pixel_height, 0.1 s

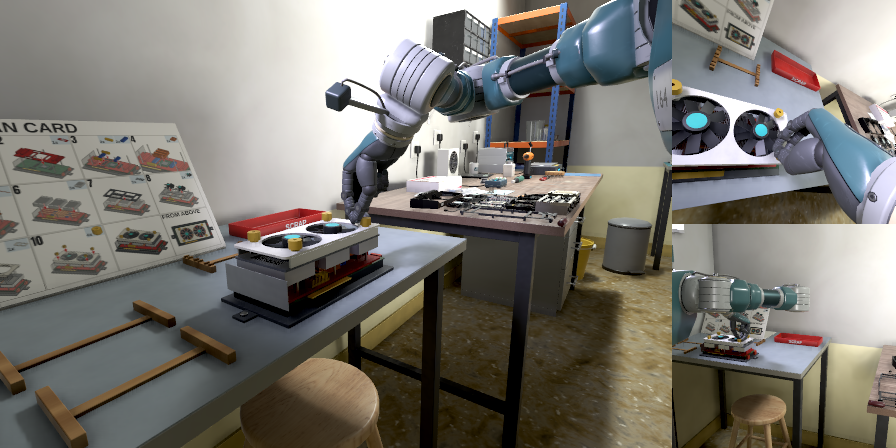R 39 115 572, -2 100 0, -44 -1 90, 0, tips 25 48 119, 23 57 124, 4 55 123, -10 43 56, -22 42 51. Base. Camera 213, -1 22 98, 100 3 0

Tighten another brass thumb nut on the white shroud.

R363216098500499499505t496488503i500499499m500504501r500500500l501500501
